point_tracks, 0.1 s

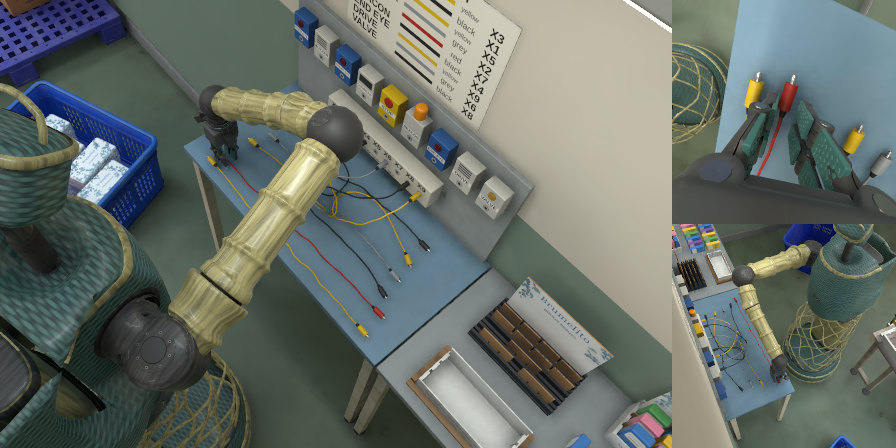R -324 -205 1699, -6 48 87, 73 -58 37, 24. Base. Camera 2272, 6 -49 -87
0: (220.0, 127.6, 1.594)
1: (218.8, 157.2, 1.691)
2: (230.7, 149.4, 1.707)
base: (0.000, 0.000, 0.000)

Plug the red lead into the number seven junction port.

0: (220.0, 129.3, 1.599)
1: (218.9, 158.6, 1.696)
2: (230.7, 150.7, 1.712)
